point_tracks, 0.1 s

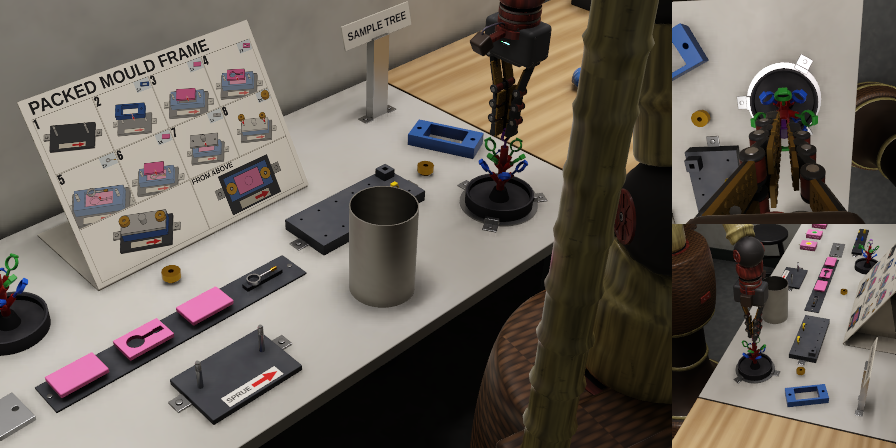R 275 -161 1545, 1 81 59, 67 44 -60, 7. Camera 1739, -1 -81 -59
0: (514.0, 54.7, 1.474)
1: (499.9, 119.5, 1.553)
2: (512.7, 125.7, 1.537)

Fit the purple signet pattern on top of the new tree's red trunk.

0: (512.8, 58.5, 1.479)
1: (500.3, 123.7, 1.556)
2: (510.2, 128.5, 1.543)
